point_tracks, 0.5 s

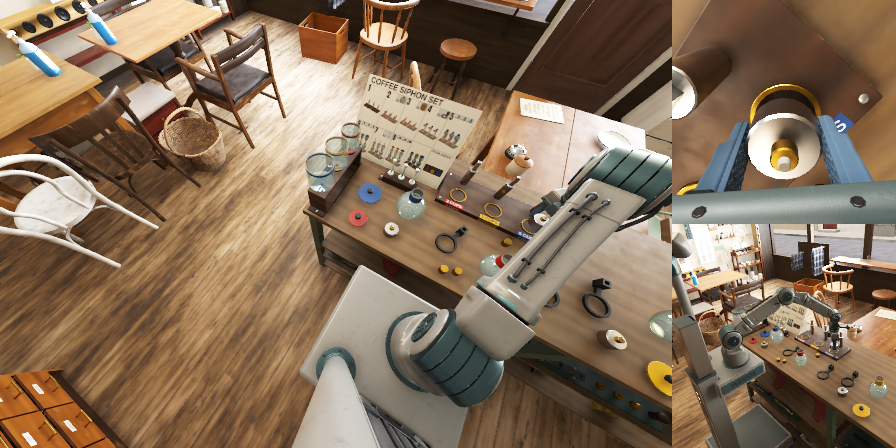R 715 -9 786, 1 46 89, 24 86 -45, 50. Base. Camera 1521, 0 -45 -89
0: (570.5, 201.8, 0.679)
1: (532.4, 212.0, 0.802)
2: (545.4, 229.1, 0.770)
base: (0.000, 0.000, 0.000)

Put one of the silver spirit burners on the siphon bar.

0: (565.5, 205.3, 0.693)
1: (529.7, 215.8, 0.813)
2: (540.5, 230.4, 0.786)
